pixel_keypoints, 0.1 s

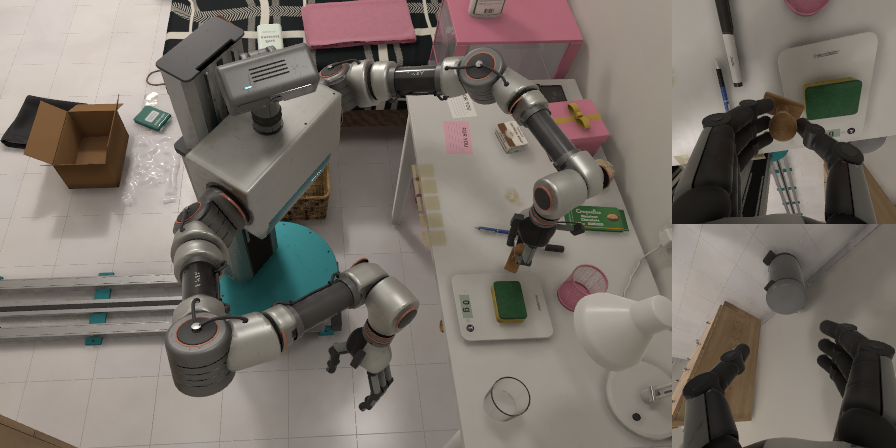R 31 324 1102, -31 77 56, 77 55 -32, 80, tips 0 -50 145, 23 48 146, 0 48 147, -23 48 146. L 426 61 1242, -2 52 85, -21 83 -52, 26, tips 0 22 145, 23 -19 146, 0 -22 147, -23 -19 146. Base. Camera 1215, 2 -52 -85

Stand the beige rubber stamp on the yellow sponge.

R534679500496713499532757501t500499499i500500500m500500500r500501500 L702519474684570477683547475t500499500i500500500m500503499r500500500 B500500500
